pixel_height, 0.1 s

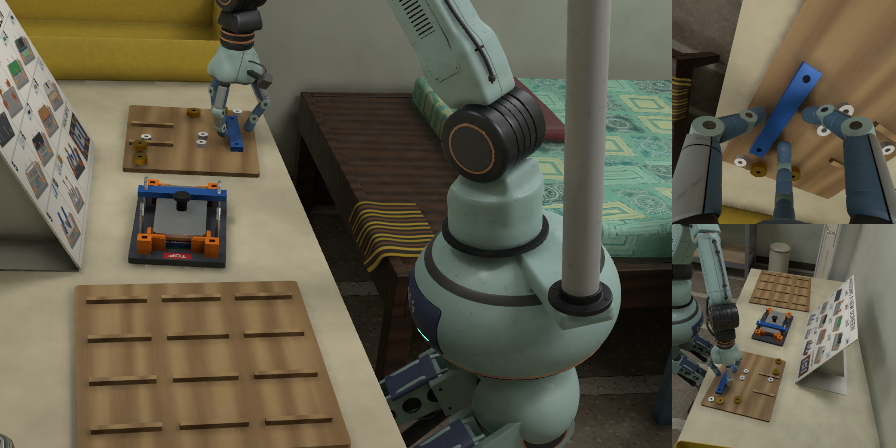R -104 805 1844, 0 100 0, -99 0 -16, 45, tips 0 -31 147, 27 16 146, -26 16 146. Base. Camera 837, 5 47 88, 99 -11 0

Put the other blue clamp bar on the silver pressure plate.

R230127023t500501500i500500500m501499500 B500500500
